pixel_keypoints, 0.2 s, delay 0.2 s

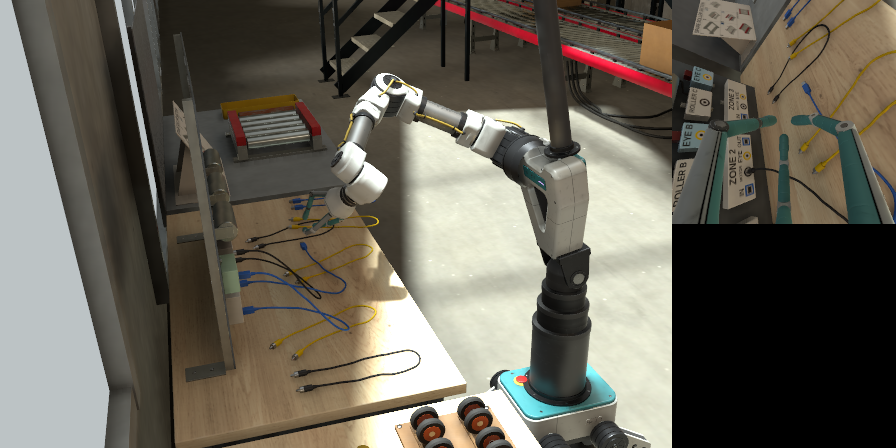R -74 -1 1988, -53 34 78, 44 89 -10, 26, tips 0 -20 200, 16 10 199, -17 10 199. Base. Camera 986, -7 -90 -43

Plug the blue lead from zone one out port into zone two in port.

R484484543469493549475518546t500500501i500500500m500500500 B500500500
